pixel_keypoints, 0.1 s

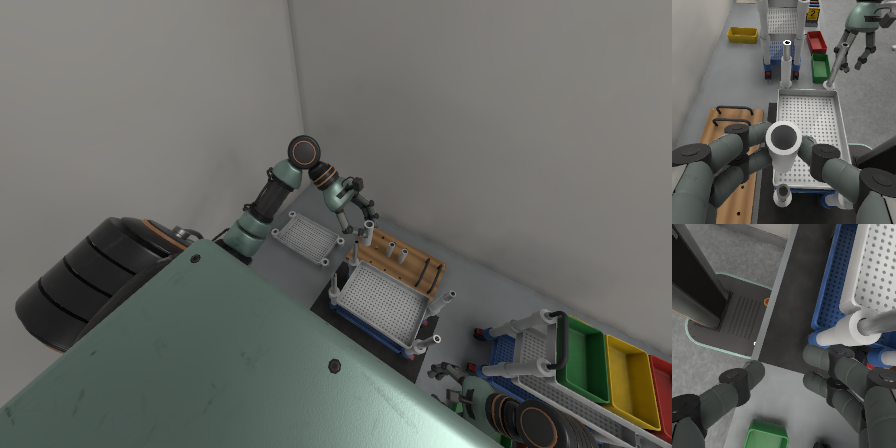R 240 390 535, -35 34 87, 25 -87 44, 30, tips 0 -24 145, 12 23 146, -12 23 147. L 78 10 565, 63 71 32, -55 70 -47, 16, tips 0 17 145, 12 -16 146, -12 -16 146. Base. Head 33 55. Camera 878, 0 -57 -82

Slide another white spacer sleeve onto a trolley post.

R645769500598764497599722503t500500500i500501500m500500499 L500451502527509508531500495t500487495i500510496m500512496 B500500500
